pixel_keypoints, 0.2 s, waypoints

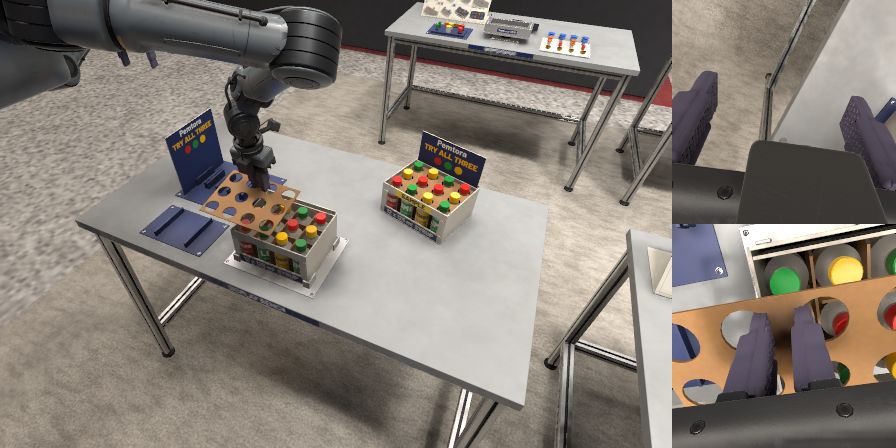R -195 -103 1045, 6 62 78, 90 30 -30, 17. L -668 -550 1368, 2 69 73, 98 12 -15, 94. Base. Camera 826, 1 -73 -68

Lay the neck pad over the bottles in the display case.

R432395491439445491444447496 L290203500320260500289257500
